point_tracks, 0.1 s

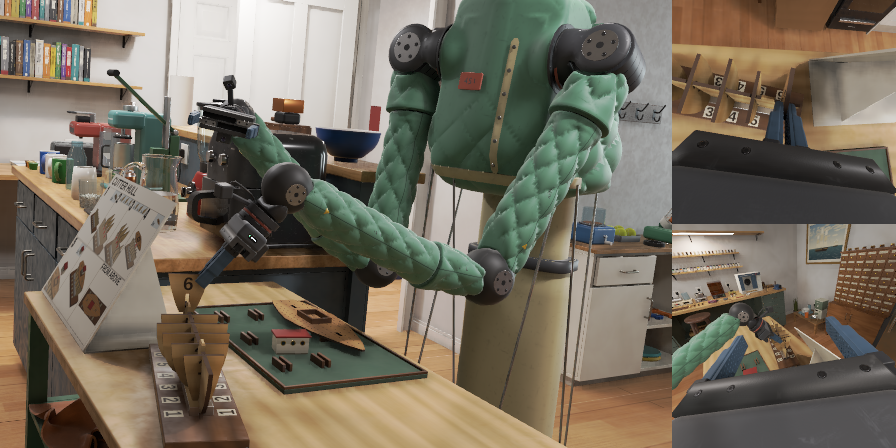R -236 -199 1602, -2 22 -97, -97 -23 -3, 110. L -223 92 1322, -67 74 -6, -28 -18 94, 5. Base. Camera 466, 9 -98 -15
0: (228.8, 119.9, 1.718)
1: (250.6, 133.0, 1.603)
2: (188.5, 117.9, 1.600)
10: (251.0, 225.2, 1.330)
11: (201.8, 275.9, 1.334)
12: (203.6, 279.5, 1.311)
base: (0.000, 0.000, 0.000)

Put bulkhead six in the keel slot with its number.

0: (228.8, 119.8, 1.718)
1: (250.6, 133.0, 1.603)
2: (188.5, 117.9, 1.600)
10: (250.5, 235.0, 1.332)
11: (201.6, 286.0, 1.334)
12: (203.0, 289.0, 1.315)
